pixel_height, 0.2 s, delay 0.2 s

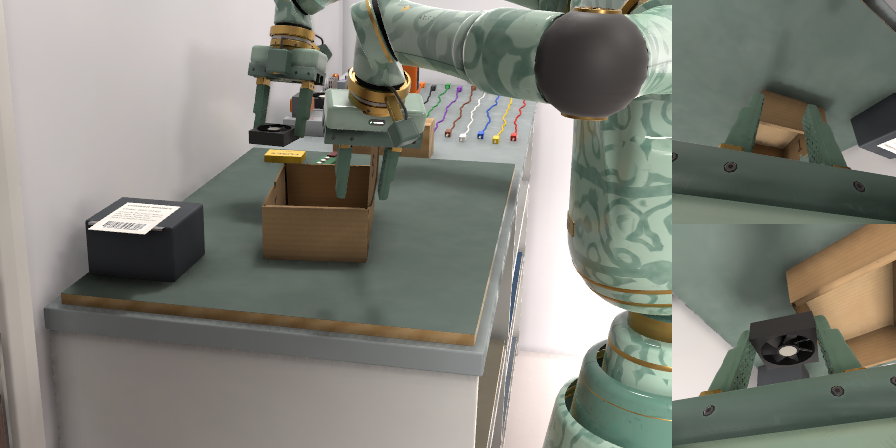R -85 334 1489, -13 94 -31, 93 1 -37, 57. L 34 326 1134, -10 93 34, -99 -7 -11, 40. Base. Camera 478, 0 31 95, 100 -1 0

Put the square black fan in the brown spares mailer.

R299143142500473500497 L361186153 B500500500
